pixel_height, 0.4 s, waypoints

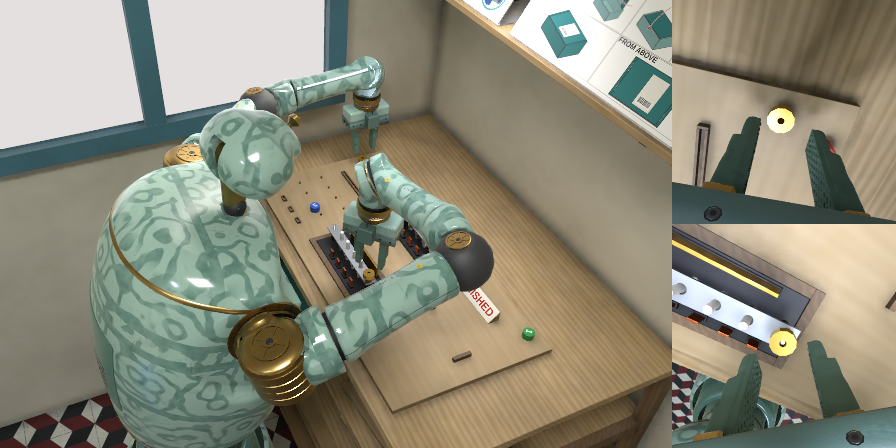R 95 972 1014, 0 100 -1, 91 0 -42, 38. L 98 1018 1489, 0 100 -1, 91 0 42, 37. Base. Camera 1080, 2 65 76, 100 -2 0

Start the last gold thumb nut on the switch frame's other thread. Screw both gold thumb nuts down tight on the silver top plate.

R369261098500481501500 L363149052500480500500
